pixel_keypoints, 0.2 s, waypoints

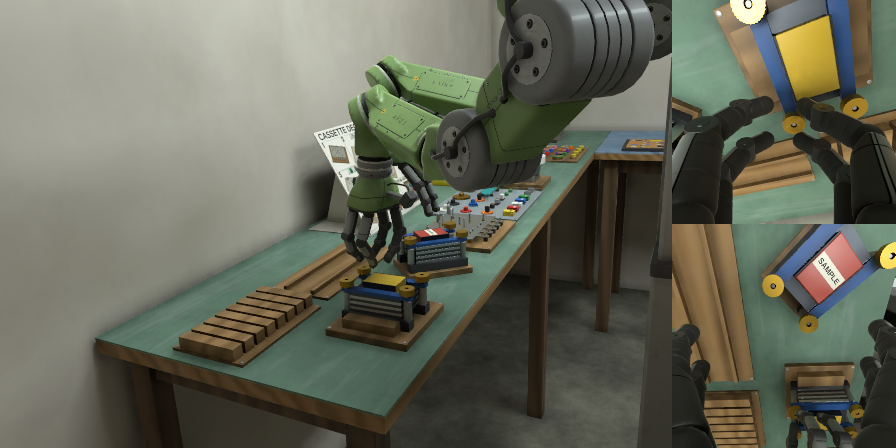R 120 -35 1206, 8 96 28, 86 8 -50, 126, tips 18 -80 143, 18 80 143, -18 80 143, -18 -80 143. L 68 55 1058, 1 94 35, -77 23 -60, 18, tips 18 17 146, 18 -17 146, -18 -17 147, -18 17 146. Base. Camera 464, -7 -96 -28

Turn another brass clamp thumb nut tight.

R555386500t500500500i500500500m500499500r500500501 L556452480549556469557544485t500501500i500500500m500500500r500501500 B500500500
